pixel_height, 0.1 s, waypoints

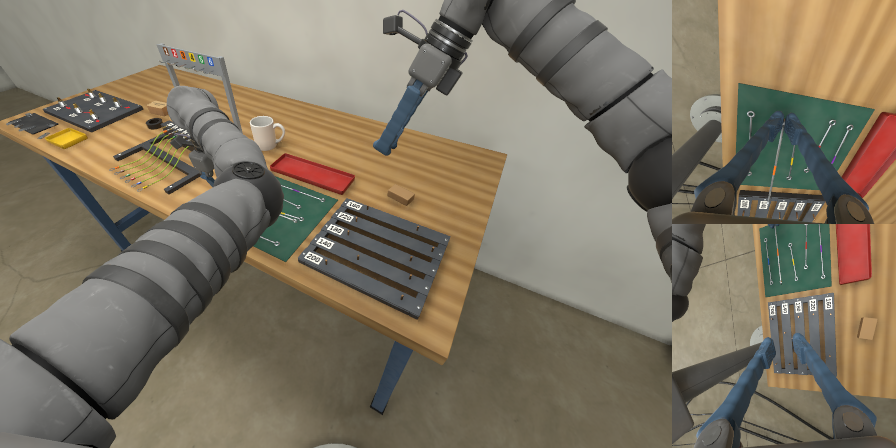R 95 286 484, -40 91 -7, 41 24 88, 29. L -285 526 610, 5 100 4, 46 -6 89, 3. Camera 574, 0 72 69, 100 0 0

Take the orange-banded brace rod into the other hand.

R378127288491541503500 L248182079521513472499
